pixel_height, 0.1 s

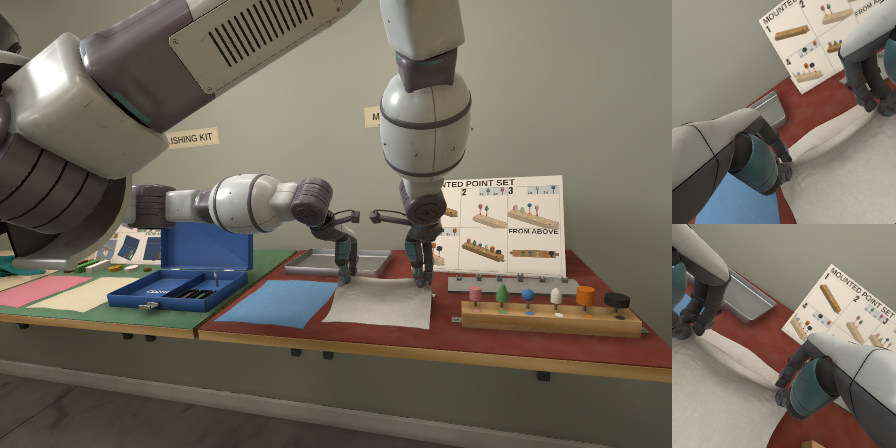R 176 337 834, 0 100 1, 30 -1 95, 0, tips 23 49 151, 30 67 153, 5 59 153. L -4 337 896, 0 100 0, -35 0 -94, 0, tips 23 -51 151, 30 -70 153, 6 -62 153. Base. Camera 412, -2 21 98, 100 9 0

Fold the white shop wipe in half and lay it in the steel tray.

R419271093499499500500t501519493i499486495m502493497 L345269093500500501500t501483493i499512495m500506497 B500500500
